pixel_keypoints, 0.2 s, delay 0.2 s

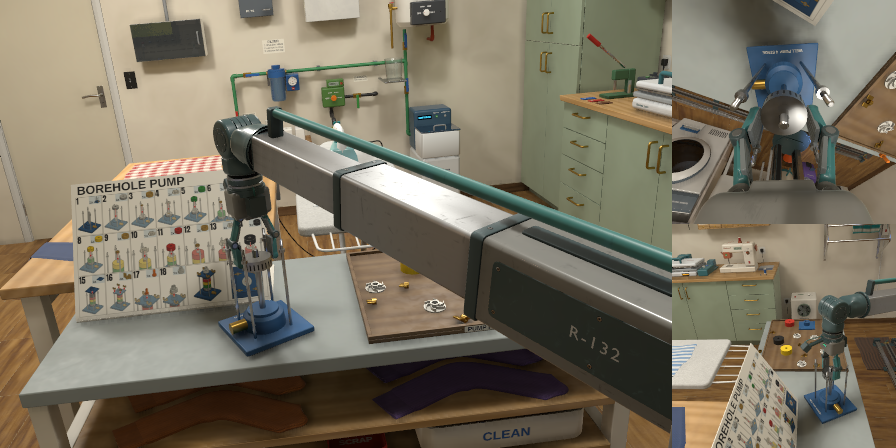R -151 60 1090, 8 93 35, 85 -25 46, 56. Camera 581, -8 -93 -35

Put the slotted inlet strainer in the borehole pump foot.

R415499519407595520440579517
